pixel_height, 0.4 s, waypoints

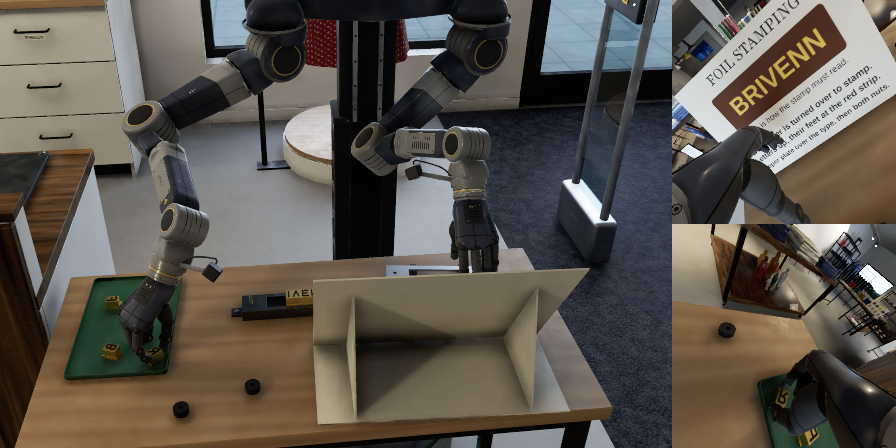R -331 901 989, 0 100 0, -65 0 -76, 10, tips 15 28 124, 15 63 125, 7 44 70, -10 40 62, -21 40 57. L 230 817 1111, -1 100 0, -8 0 100, 96, tips 15 12 123, 21 -106 124, 4 -106 125, -13 -107 122, -28 -104 102. Base. Camera 927, 0 54 84, 100 1 0

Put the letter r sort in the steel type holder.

R153349030500500500490t502514496i502488497m500500496r500500496l500501497 L461271110500500499500
